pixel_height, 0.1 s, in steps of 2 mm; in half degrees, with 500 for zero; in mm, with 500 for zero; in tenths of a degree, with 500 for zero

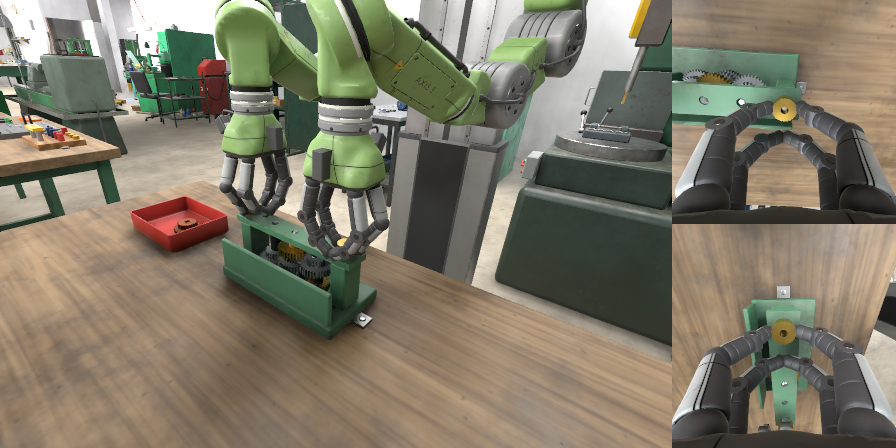R -117 215 500, 0 100 0, 61 0 79, 22, tips 18 -19 147, 18 19 146, -18 5 142, -18 -6 142. L 12 215 377, 0 100 1, 80 1 -59, 21, tips 19 19 147, 18 -19 147, -18 -6 142, -18 5 142. Base. Camera 1176, 1 44 90, 100 -3 0

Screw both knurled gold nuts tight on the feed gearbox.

R254207481500555501485t500520492i500474488m500487494r500514493 L334243481499555501485t499480492i500528488m500512494r500488494 B500500500
